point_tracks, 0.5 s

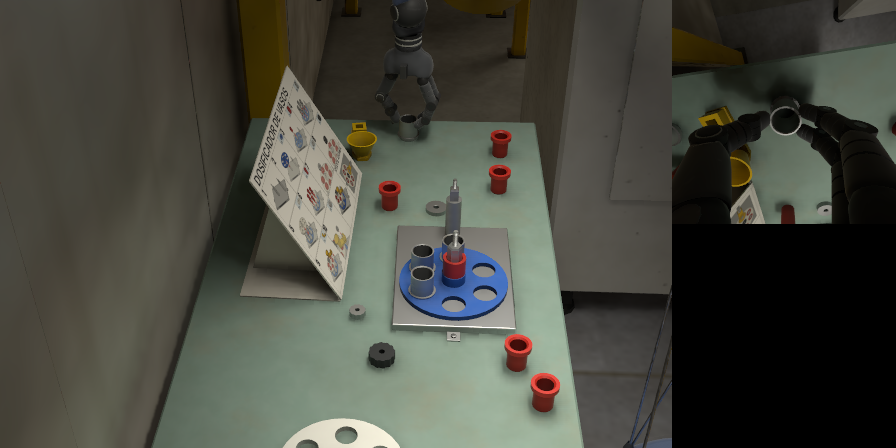R 164 -246 2212, 4 80 60, 96 14 -25, 35, tips 0 -29 177, 15 28 178, -15 28 178. Base. Camera 2009, -3 -80 -60
0: (407.1, 68.6, 2.140)
1: (395.1, 114.2, 2.219)
2: (418.3, 116.9, 2.205)
3: (0.000, -0.029, 0.177)
4: (0.015, 0.028, 0.178)
5: (-0.015, 0.028, 0.178)
base: (0.000, 0.000, 0.000)

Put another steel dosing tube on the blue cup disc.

0: (408.6, 64.9, 2.112)
1: (400.4, 111.7, 2.188)
2: (415.9, 113.5, 2.180)
3: (0.000, -0.002, 0.166)
4: (0.015, 0.007, 0.171)
5: (-0.015, 0.007, 0.171)
